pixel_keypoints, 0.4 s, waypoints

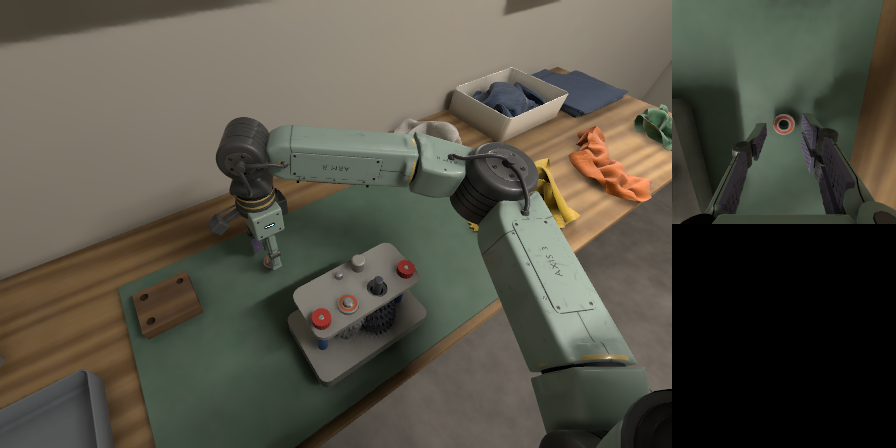R -133 56 653, -1 66 75, -54 -64 55, 44. Base. Camera 1421, 1 -66 -75

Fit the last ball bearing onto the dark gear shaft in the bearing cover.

R425488523440562524428534516 B500500500
